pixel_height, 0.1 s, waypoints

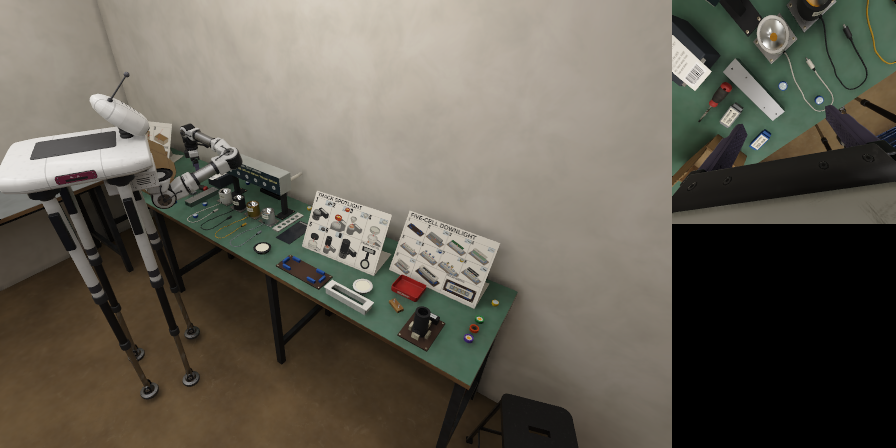R -791 995 1983, 0 100 0, 44 0 -90, 110. Base. Camera 1247, 0 57 82, 100 0 0

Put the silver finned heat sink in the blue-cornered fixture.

R195168251500500500500 B549494490
